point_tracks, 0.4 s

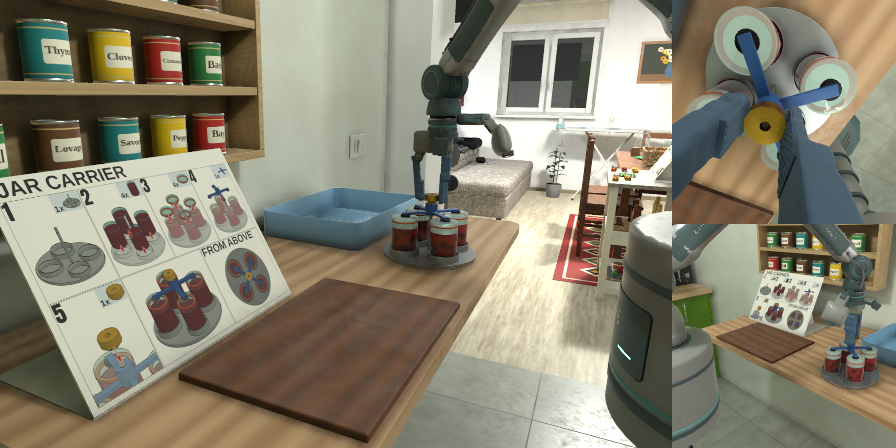R 231 -59 1129, 0 97 24, 97 6 -25, 31. Base. Camera 361, 0 -97 -25
0: (440.6, 142.7, 1.099)
1: (426.5, 196.1, 1.135)
2: (449.4, 197.2, 1.122)
base: (0.000, 0.000, 0.000)

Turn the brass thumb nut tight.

0: (437.3, 143.0, 1.089)
1: (429.9, 195.8, 1.136)
2: (440.0, 198.9, 1.101)
